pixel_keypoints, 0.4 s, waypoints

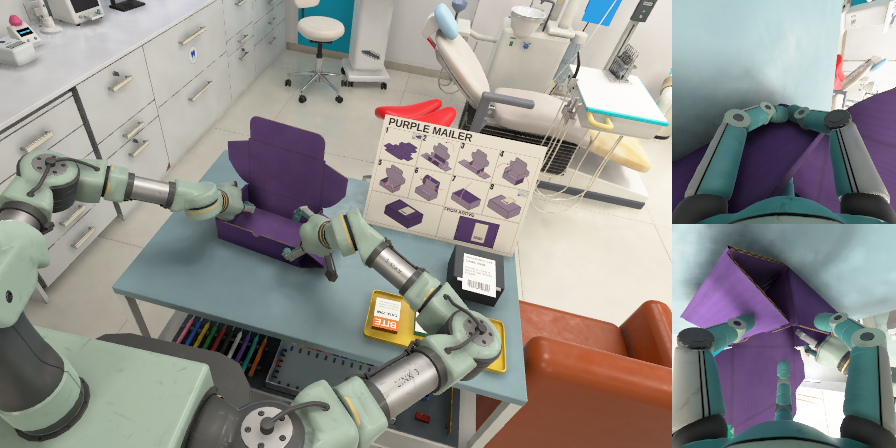R -83 33 998, -47 7 88, -85 -31 -43, 76, tips 0 -45 146, 40 23 147, -40 23 147. L -263 -60 1155, 15 -4 99, -14 -99 -2, 5, tips 0 11 144, 6 1 140, -12 -7 143. Base. Camera 809, 9 -72 -69

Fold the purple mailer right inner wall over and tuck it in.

R484515532478529528442510522t500501501i500500500m500500499 L386478515403468513406485514t500479487i480508485m527515481 B500500501
